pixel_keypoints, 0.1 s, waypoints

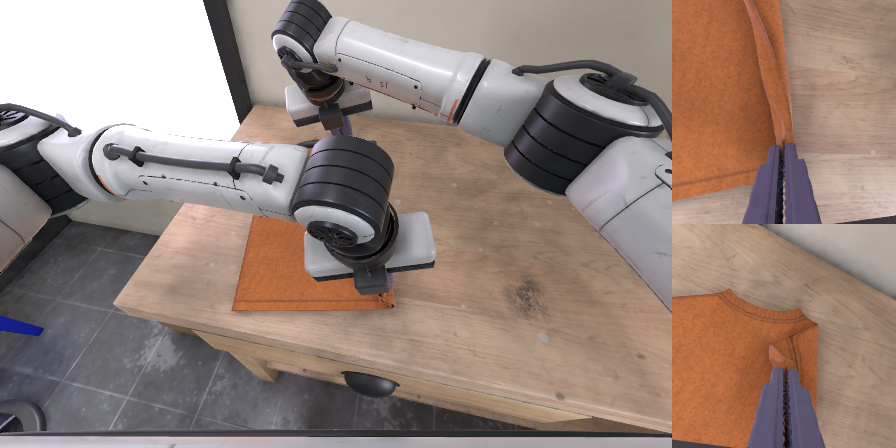R 22 -170 582, 23 21 95, 97 -16 -20, 3. L 69 86 425, 25 42 87, 97 -16 -20, 4. Base. Head 0 52. Camera 592, 0 -62 -79

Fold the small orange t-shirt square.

R486338530499387522507385524 L527549512547584509535587507 B500500500 E504500
